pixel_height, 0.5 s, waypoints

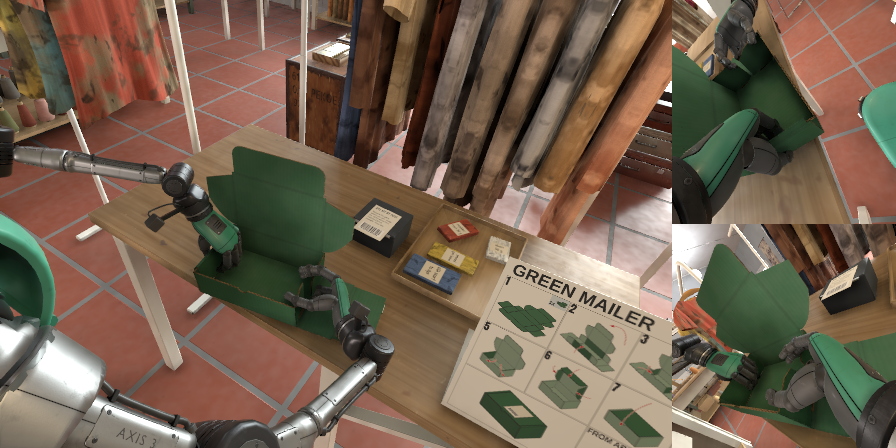R -30 637 522, -91 19 36, 36 -4 93, 53, tips 19 14 124, 23 82 125, 7 81 125, -9 40 65, -21 39 58. L -225 690 615, -19 98 8, -92 -20 33, 4, tips 15 -40 123, 21 -58 123, 4 -59 123, -12 -60 121, -27 -61 109. Base. Camera 714, 5 66 75, 100 -7 0

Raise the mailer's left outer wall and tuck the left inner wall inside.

R297286071499500501502t496500500i500500500m499500500r500500500l500500500 L215266020495500490502t500501500i500498500m500498500r500499500l500499500 B500500500
